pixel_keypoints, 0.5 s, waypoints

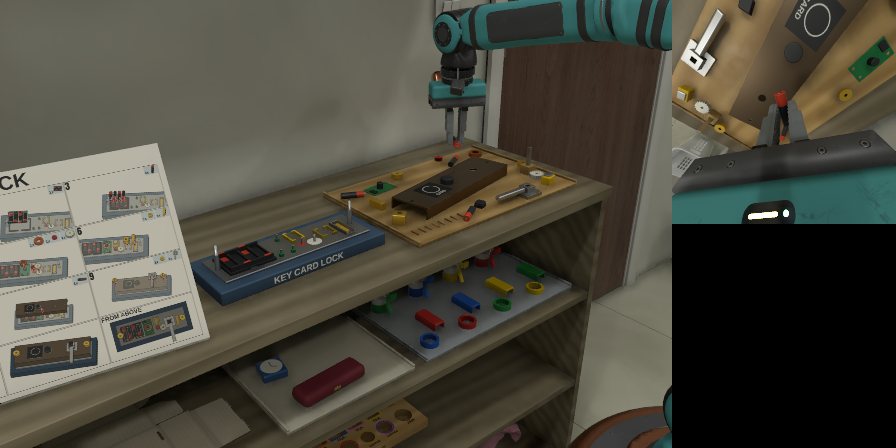R 255 -184 1465, 4 90 44, -100 7 -5, 13. Base. Camera 592, -4 -90 -43

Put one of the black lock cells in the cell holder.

R554317417560405421550406419 B500500500
